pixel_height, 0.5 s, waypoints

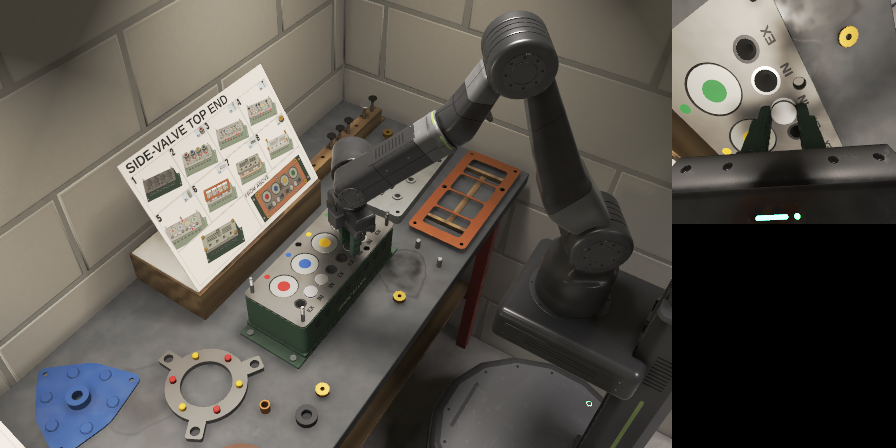R 34 1024 946, 0 100 0, 53 0 -85, 28. Base. Camera 1149, 0 71 70, 100 0 0

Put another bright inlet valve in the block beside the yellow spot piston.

R349243123500500500515
